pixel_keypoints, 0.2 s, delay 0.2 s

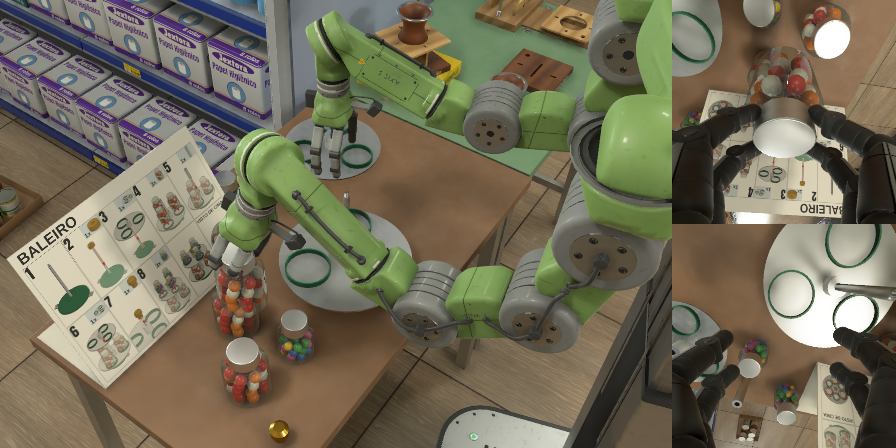R -1 -139 1439, 2 69 72, -29 70 -66, 88, tips 19 -52 147, 18 52 147, -18 52 147, -18 -52 147. L -159 52 1205, -28 54 80, -47 65 -60, 39, tips 19 28 146, 18 -27 146, -18 -26 147, -18 27 146. Base. Camera 1197, 0 -68 -73

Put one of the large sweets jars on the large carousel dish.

R498317499508364500491421498t500500500i500501500m500500500 L483482530457542540478521527t499484495i500526491m500525491r500473490 B500500500
